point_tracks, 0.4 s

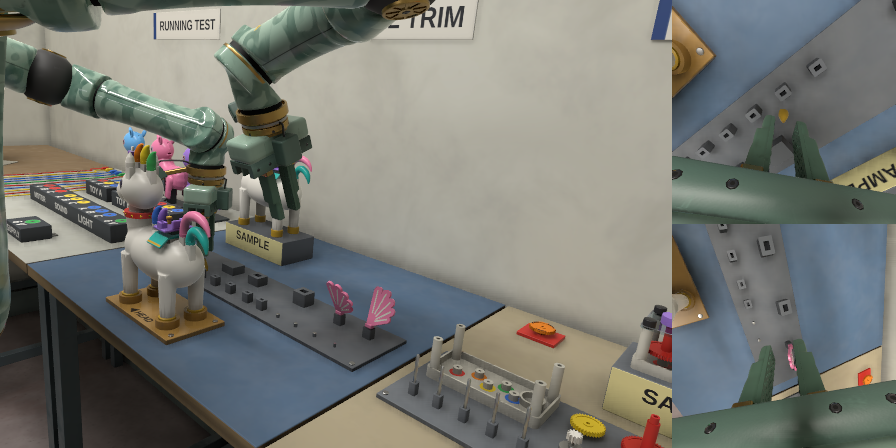R -75 -26 756, 16 86 49, 66 -46 59, 22. L -243 42 953, -8 96 26, 5 -25 97, 21. Base. Camera 355, 8 -96 -25
0: (265.5, 128.0, 0.697)
1: (273.4, 211.5, 0.744)
2: (293.9, 198.9, 0.769)
10: (205.3, 182.3, 0.922)
11: (207.4, 242.7, 0.972)
12: (200.9, 249.2, 0.933)
base: (0.000, 0.000, 0.000)

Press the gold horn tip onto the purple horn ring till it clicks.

0: (265.4, 128.0, 0.697)
1: (273.4, 211.5, 0.744)
2: (293.8, 198.9, 0.769)
10: (205.4, 187.4, 0.924)
11: (207.3, 247.3, 0.974)
12: (201.0, 254.0, 0.935)
